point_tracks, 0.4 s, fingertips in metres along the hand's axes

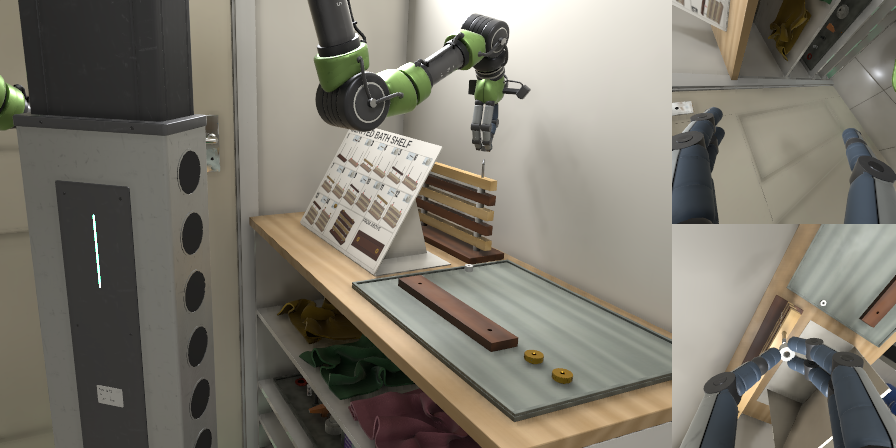R 326 -177 1391, -2 96 28, -50 23 -83, 6, tips 0 -12 145, 12 13 146, -12 10 146. L -418 13 1398, 33 43 84, -30 89 -34, 126, tips 0 75 145, 12 -74 147, -12 -74 147. Base. Camera 475, 2 -96 -28
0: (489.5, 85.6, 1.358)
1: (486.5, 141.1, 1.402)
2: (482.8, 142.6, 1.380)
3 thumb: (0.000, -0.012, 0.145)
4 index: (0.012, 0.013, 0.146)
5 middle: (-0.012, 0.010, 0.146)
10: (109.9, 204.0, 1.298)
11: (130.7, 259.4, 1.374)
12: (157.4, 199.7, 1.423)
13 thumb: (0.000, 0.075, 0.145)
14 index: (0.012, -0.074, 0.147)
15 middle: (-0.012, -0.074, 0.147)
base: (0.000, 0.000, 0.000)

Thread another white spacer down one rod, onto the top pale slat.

0: (487.9, 101.8, 1.370)
1: (484.5, 156.5, 1.412)
2: (481.7, 157.8, 1.395)
3 thumb: (0.000, -0.005, 0.142)
4 index: (0.012, 0.006, 0.144)
5 middle: (-0.012, 0.005, 0.144)
10: (109.9, 204.0, 1.298)
11: (130.8, 259.4, 1.373)
12: (157.4, 199.7, 1.423)
